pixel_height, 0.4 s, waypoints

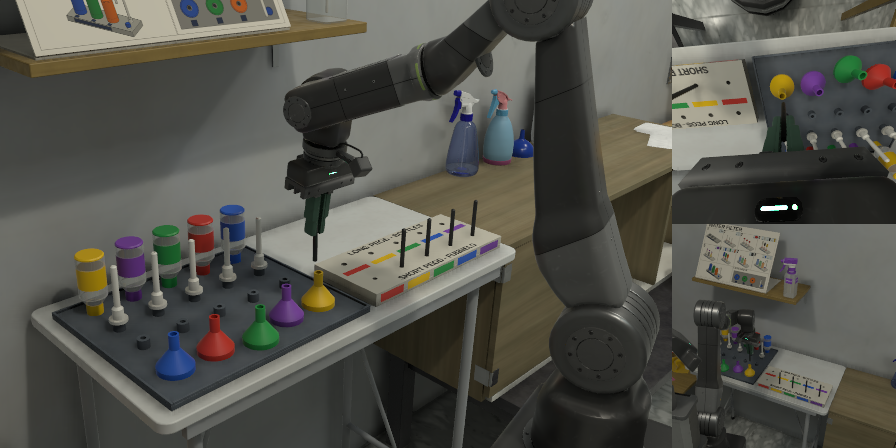R -24 491 1149, -10 99 10, -71 0 -70, 7. Base. Camera 641, 1 39 92, 100 -2 0

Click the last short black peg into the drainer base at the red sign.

R371225128500501500493 B500500500
